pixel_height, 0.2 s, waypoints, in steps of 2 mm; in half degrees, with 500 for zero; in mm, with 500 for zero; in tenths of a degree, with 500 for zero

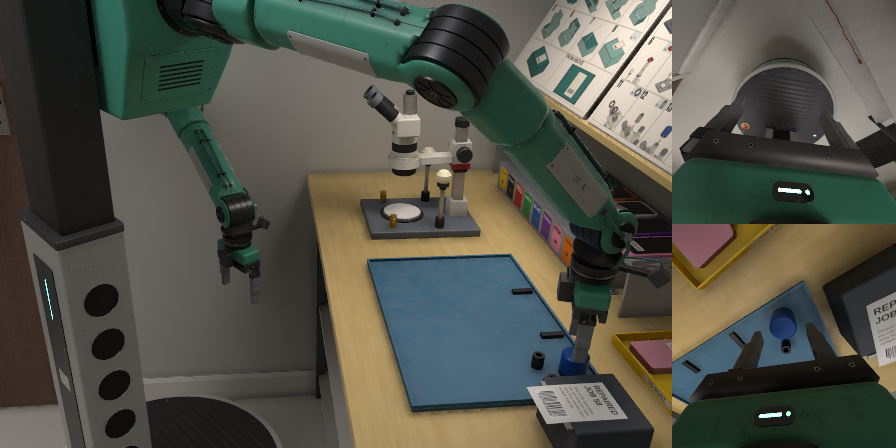R 397 620 881, 0 100 0, -25 0 -97, 64. L -221 843 1399, 0 100 0, 68 0 -73, 110. Base. Camera 1494, 1 43 90, 100 -2 0

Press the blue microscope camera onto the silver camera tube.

R575351427 L239288326500500500500 B500500500
